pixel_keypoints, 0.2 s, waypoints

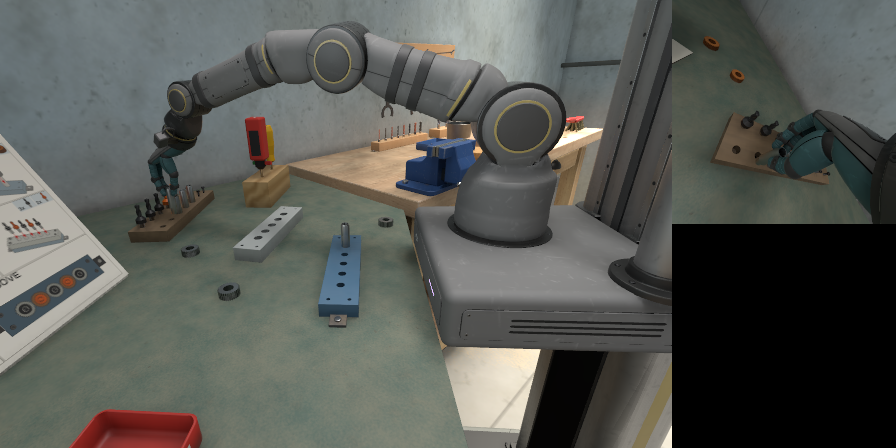R -366 -73 743, 4 92 39, -90 -14 42, 9, tips 13 27 104, 20 49 105, 6 49 105. Base. Camera 1167, -4 -92 -39

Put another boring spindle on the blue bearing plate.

R355368422373457436363457419t501506499i499497499m500498500 B499500500
